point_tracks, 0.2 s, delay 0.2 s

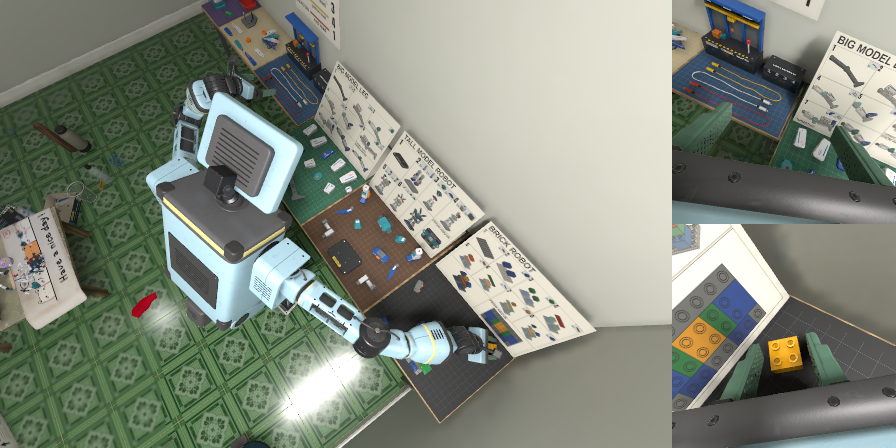R 563 449 1093, 78 34 53, -17 92 -34, 49. L -288 -541 1175, 55 -39 74, 77 59 -25, 110. Base. Camera 1223, -4 -35 -94
0: (473.5, 343.2, 1.029)
1: (491.2, 337.5, 1.105)
2: (491.3, 357.7, 1.081)
10: (236.3, 85.1, 1.086)
11: (272.6, 91.5, 1.158)
12: (249.1, 75.6, 1.191)
base: (0.000, 0.000, 0.000)

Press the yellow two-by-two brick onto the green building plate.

0: (473.5, 343.2, 1.030)
1: (490.9, 337.4, 1.106)
2: (491.0, 357.6, 1.083)
10: (236.2, 85.1, 1.086)
11: (272.6, 91.5, 1.158)
12: (249.0, 75.6, 1.191)
